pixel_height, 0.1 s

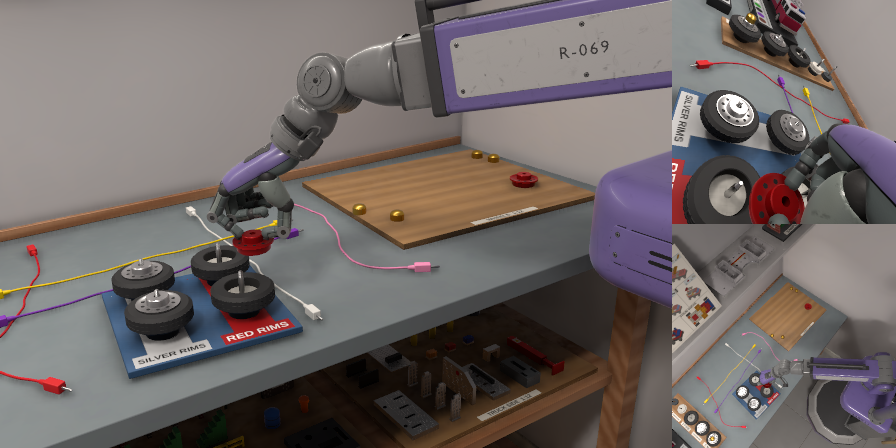R -120 347 818, 1 100 0, -99 1 13, 8, tips 18 28 104, 18 66 105, 7 34 79, -8 30 72, -17 31 64. Base. Camera 447, -1 37 93, 100 3 0

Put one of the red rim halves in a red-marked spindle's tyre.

R239250097499501501498t500501499i500498499m500500500r500500499l500501501
